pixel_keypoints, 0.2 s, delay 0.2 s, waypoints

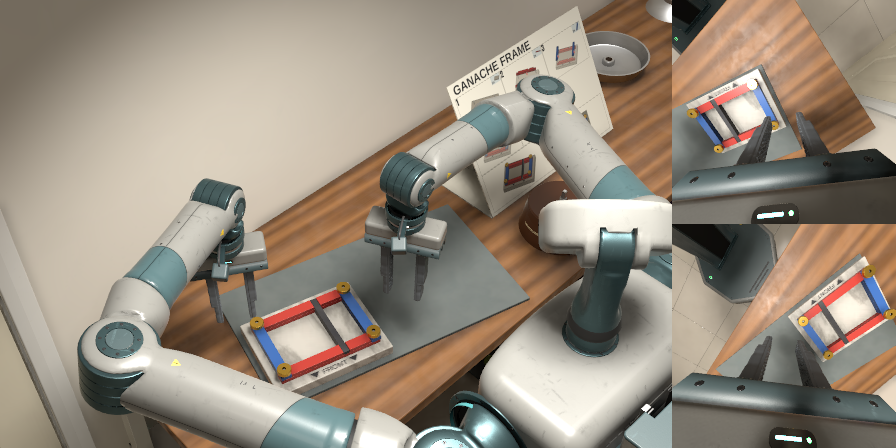R 119 113 1657, 2 71 71, -94 -22 25, 45. L -174 151 1631, 3 70 71, -98 16 -11, 45. Base. Camera 1413, -3 -70 -71

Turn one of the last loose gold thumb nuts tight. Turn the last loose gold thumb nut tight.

R571519499587595500552583499 L390560495379635495416625495 B500499500
